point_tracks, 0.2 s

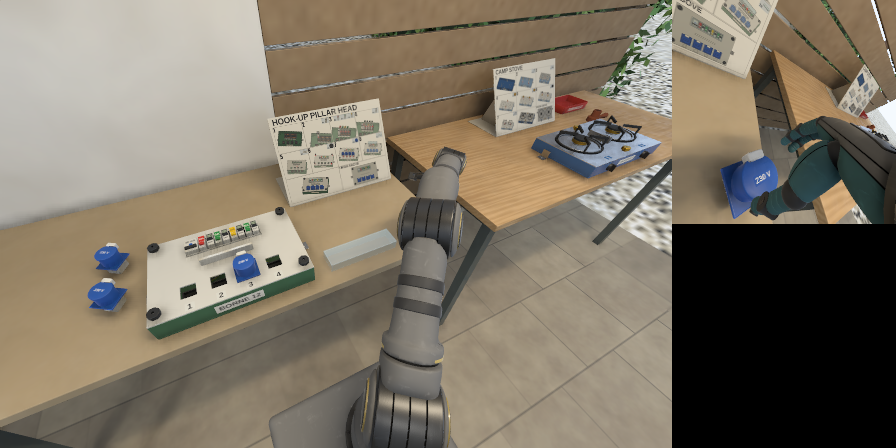R 296 -86 884, 0 71 70, 34 -66 67, 68, tips 12 -1 104, 18 80 105, 3 80 105. Base. Camera 666, 0 -71 -70
0: (439.5, 162.4, 0.800)
1: (427.7, 204.1, 0.854)
2: (431.1, 187.3, 0.913)
3: (0.012, -0.001, 0.104)
4: (0.018, 0.080, 0.105)
5: (0.003, 0.080, 0.105)
base: (0.000, 0.000, 0.000)

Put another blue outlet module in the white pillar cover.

0: (438.3, 167.5, 0.809)
1: (427.2, 207.3, 0.868)
2: (429.7, 192.5, 0.919)
3: (0.012, 0.006, 0.104)
4: (0.018, 0.074, 0.105)
5: (0.003, 0.075, 0.105)
